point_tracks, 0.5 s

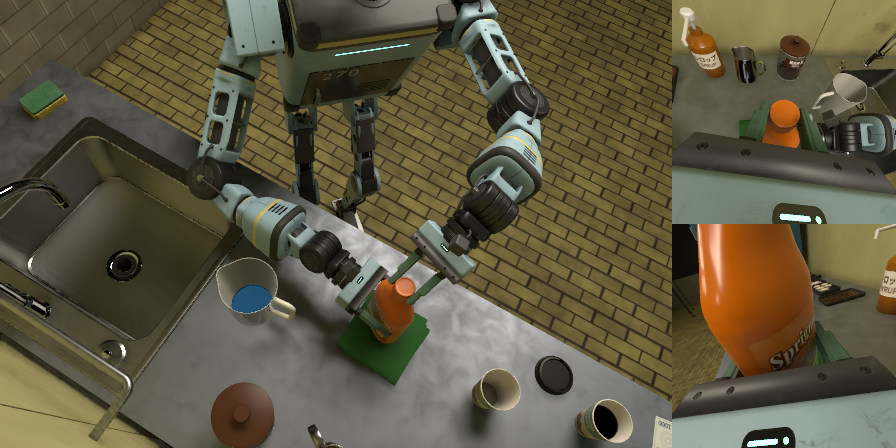R 127 191 1055, 76 64 -12, -62 68 -39, 73. L 123 116 924, -68 70 23, -64 -72 29, 38. Camera 1138, 8 -43 -90
0: (351.8, 277.9, 1.069)
1: (409.3, 299.0, 1.073)
2: (383.1, 332.8, 1.038)
10: (451.8, 241.7, 0.897)
11: (392.3, 275.3, 0.933)
12: (414.1, 299.7, 0.916)

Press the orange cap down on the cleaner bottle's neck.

0: (351.2, 278.3, 1.072)
1: (407.2, 301.0, 1.075)
2: (383.9, 331.2, 1.043)
10: (451.8, 242.2, 0.897)
11: (399.3, 283.8, 0.927)
12: (406.8, 292.1, 0.922)
